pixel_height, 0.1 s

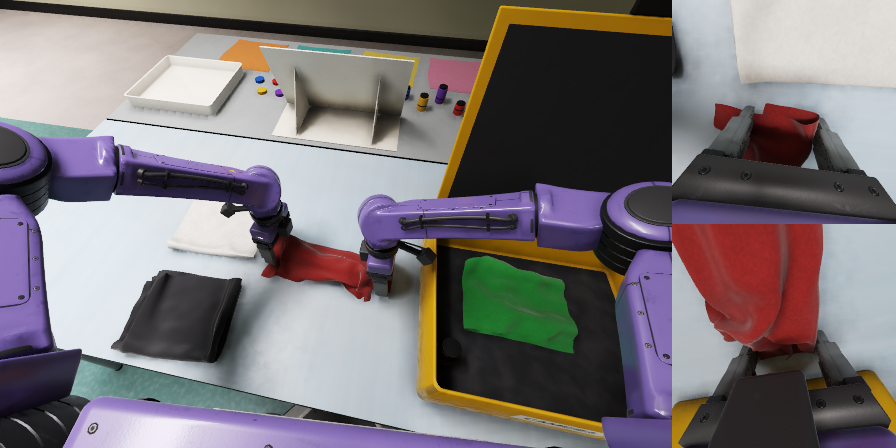R 112 629 305, 16 99 -4, 25 0 97, 74. L -144 630 384, 0 100 -1, 30 0 95, 72. Base. Head 6 54. Camera 643, 0 81 58, 100 0 0

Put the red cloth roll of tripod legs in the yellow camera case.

R383275012500500500494 L277245011500500500495 B500500500
